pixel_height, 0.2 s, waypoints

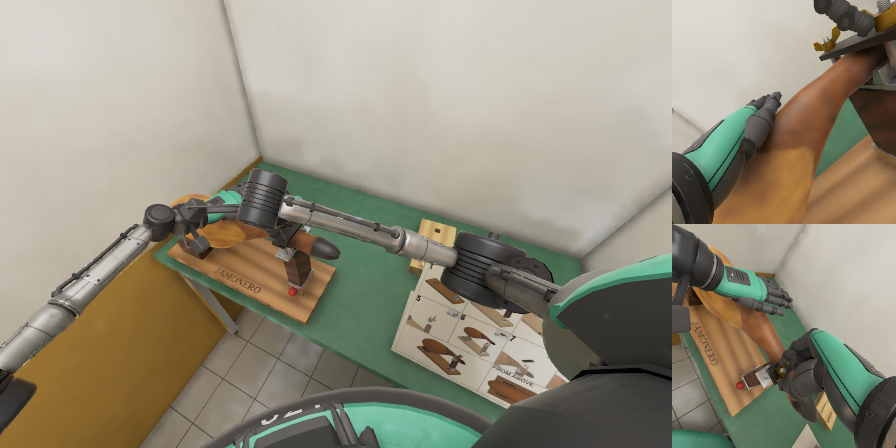R -120 422 347, 0 100 0, -10 0 99, 5, tips 6 33 123, 18 61 125, 7 44 72, -9 41 64, -22 40 57. L -225 507 476, 31 89 35, -57 46 -68, 27, tips 51 -106 73, 27 -144 97, 4 -153 102, -18 -145 98, -40 -123 86. Base. Head -16 48. Camera 725, 0 74 67, 100 0 0

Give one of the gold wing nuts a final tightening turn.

R279234302500501499495t509508499i499491498m500500498r499500498l501501499 L252223201501501501501t499500501i500501500m500500501r501500500 B500500500
